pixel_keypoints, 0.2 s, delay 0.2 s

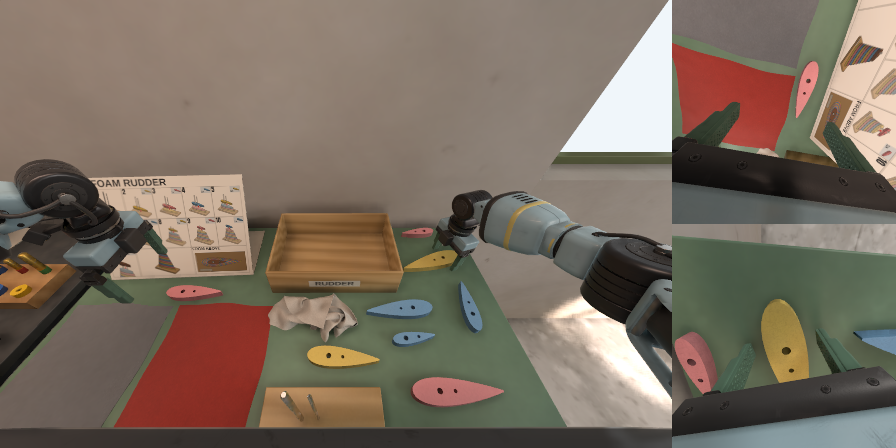R 349 103 718, 0 73 69, 30 66 -70, 80. L -402 99 469, 1 73 69, 0 -69 73, 110. Base. Head 0 43. Camera 588, 0 -73 -68

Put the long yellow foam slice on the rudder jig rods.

R620510509597532507616567508 L267509500 B500500500 E500499
